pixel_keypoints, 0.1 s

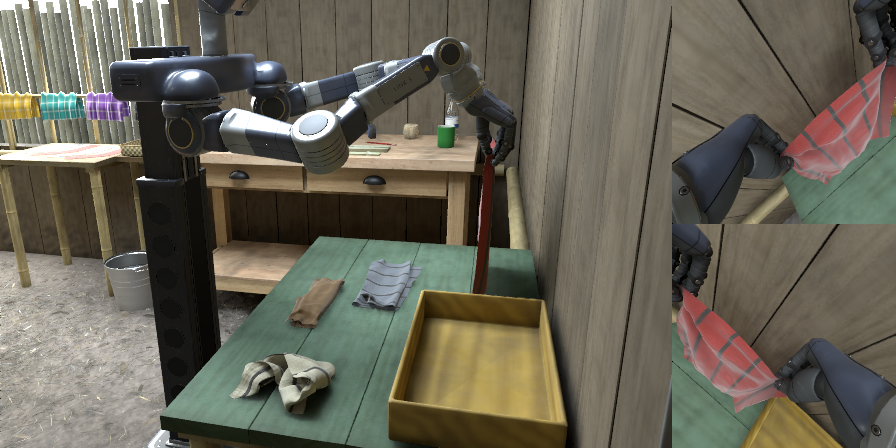R 328 -138 1204, 3 94 35, 100 -1 -6, 0, tips 17 44 124, 21 54 126, 5 48 126, -13 47 122, -28 49 109. L 383 -191 1404, 0 97 26, -89 -12 44, 0, tips 15 -40 125, 21 -53 126, 3 -50 125, -12 -47 122, -28 -49 109. Base. Camera 580, -2 -95 -30

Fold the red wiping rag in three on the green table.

R659314500t501525488i498481492m500493496r500501500l500500500 L659307500t503471487i499519492m501508496r500500500l500500500 B500500500
